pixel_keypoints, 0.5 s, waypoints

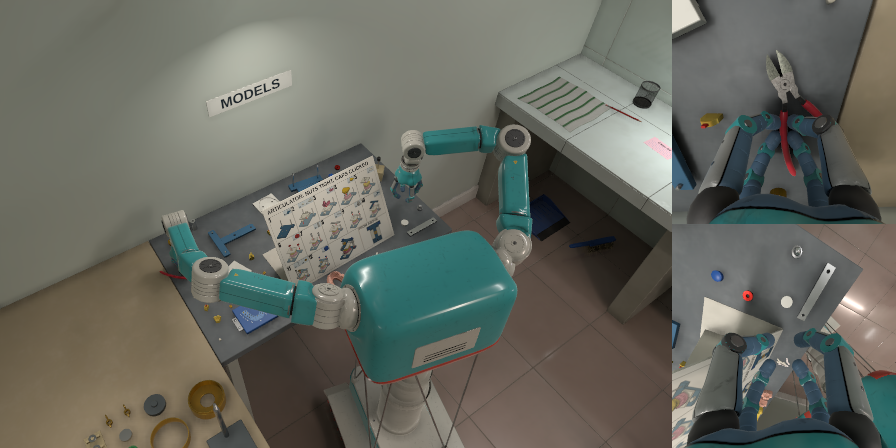R 230 -99 1790, -1 65 76, 26 74 -62, 32, tips 0 -23 123, 24 0 123, 0 23 123, -23 0 123. L -488 144 1780, -3 68 73, -13 72 -68, 13, tips 0 14 123, 13 0 122, 0 -12 122, -13 0 123. Base. Camera 1474, 2 -64 -77

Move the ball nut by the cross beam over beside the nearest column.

R583422553577452549580465552i500500500m500500500r500500500 L351513473354561469361540480t500513500i514500500m500486501r485500500 B499500500
